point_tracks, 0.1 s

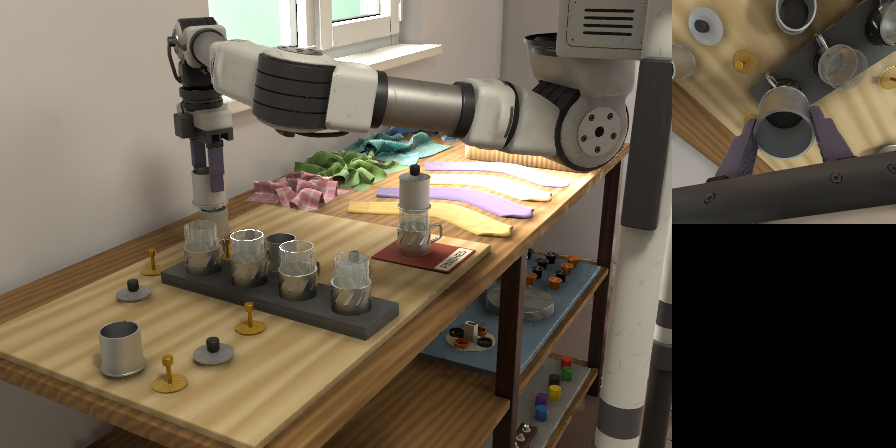R -207 -71 1282, 2 94 33, 55 27 -79, 52. Base. Camera 540, -2 -94 -33
0: (202.0, 105.7, 1.242)
1: (198.7, 174.2, 1.310)
2: (217.3, 184.0, 1.253)
base: (0.000, 0.000, 0.000)

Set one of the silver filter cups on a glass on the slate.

0: (192.4, 116.5, 1.239)
1: (190.4, 184.9, 1.305)
2: (207.2, 194.4, 1.253)
